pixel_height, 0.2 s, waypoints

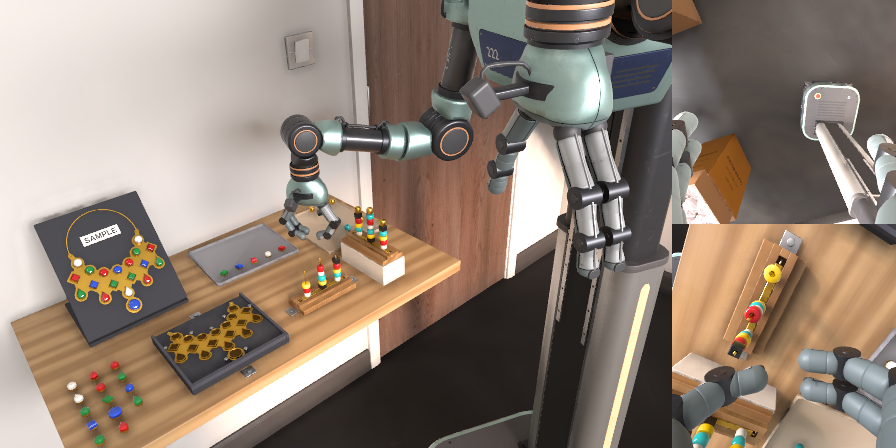R -98 614 1028, 0 100 0, -93 0 37, 21, tips 0 -20 129, 12 18 130, -12 19 130. L 163 244 426, 0 100 0, -29 0 96, 126, tips 0 75 145, 12 -74 147, -12 -74 147. Base. Camera 739, -4 49 87, 100 8 0

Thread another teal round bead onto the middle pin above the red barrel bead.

R306224128500500500500t500500500i500501500m500501500 L541211495500500500500 B500500500
